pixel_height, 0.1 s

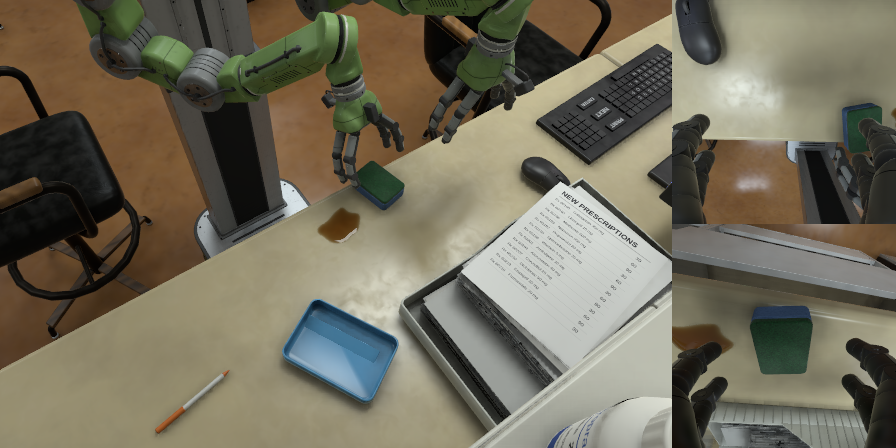R 71 773 631, 30 91 -30, 71 0 71, 111, tips 18 -63 147, 18 63 147, -18 63 147, -18 -63 147. L 250 670 658, 0 100 0, -84 0 -55, 126, tips 18 74 147, 18 -74 147, -18 -74 147, -18 74 147. Camera 845, 0 85 53, 100 0 0

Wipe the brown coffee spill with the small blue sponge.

R375172046500500500485t500506500i500489500m500489500r500511500 L471113175
